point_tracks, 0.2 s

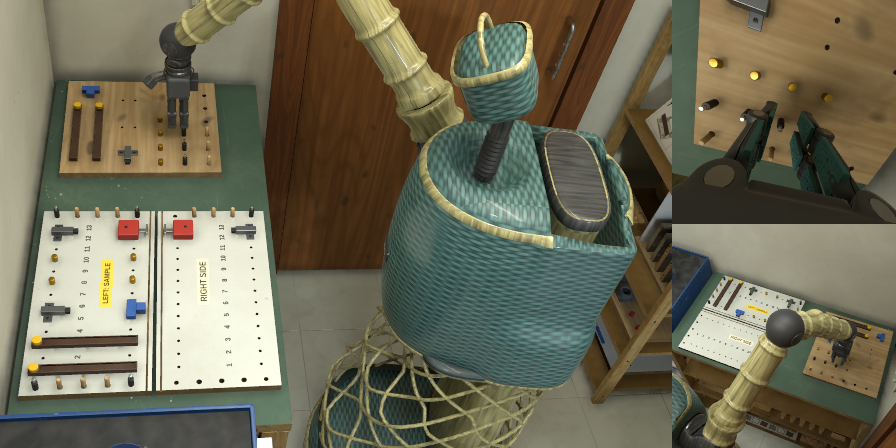R -403 -273 2112, -14 68 72, -15 -74 66, 30. Base. Camera 1472, 14 -68 -72
0: (176.9, 77.9, 2.026)
1: (177.1, 122.1, 2.096)
2: (176.6, 109.4, 2.129)
base: (0.000, 0.000, 0.000)

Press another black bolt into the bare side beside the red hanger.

0: (177.0, 78.0, 2.025)
1: (177.1, 122.2, 2.096)
2: (176.6, 109.4, 2.129)
